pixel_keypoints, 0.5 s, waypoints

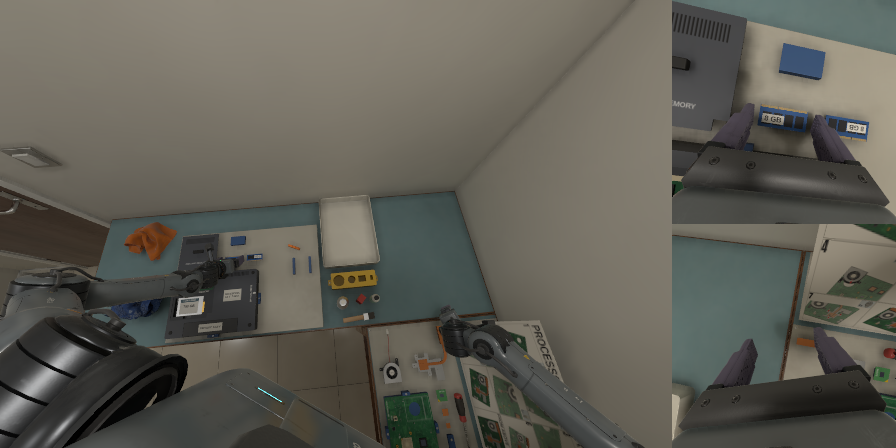R 400 327 770, 43 16 89, 42 84 -35, 80. L -451 155 982, -4 -11 99, 100 -9 3, 80. Base. Head 25 68. Camera 1014, 0 -38 -93

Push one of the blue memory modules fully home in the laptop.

R618656500 L382564500405550500386553500 B500500500
